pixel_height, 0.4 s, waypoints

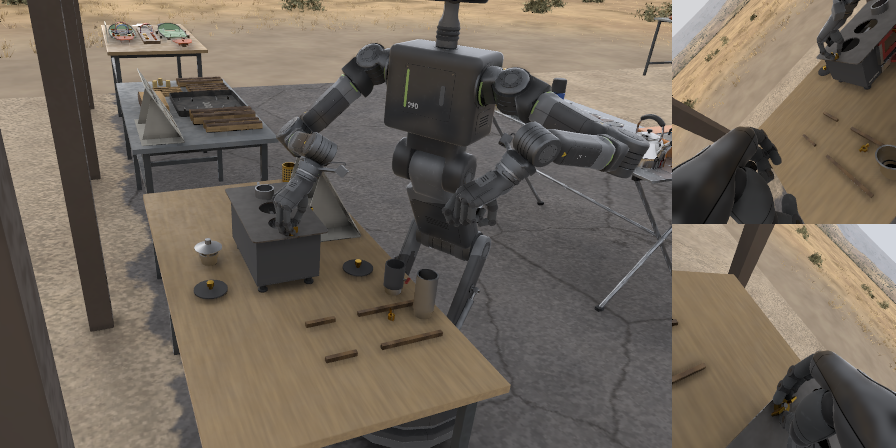R -83 684 1299, 0 100 -2, -71 -1 -71, 4, tips 4 37 122, 22 51 121, 9 62 126, -10 43 56, -22 42 51. L 309 542 1071, -1 100 1, 99 0 12, 24, tips 17 -20 107, 16 -73 108, 6 -43 75, -10 -40 66, -22 -39 60. Base. Camera 883, 2 45 89, 100 -4 0

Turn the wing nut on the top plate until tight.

R290228199501512500496t521535480i499498499m496474486r500500500l500500500 L467227341t500500500i500499500m500500500r500500500l500499500 B500500500
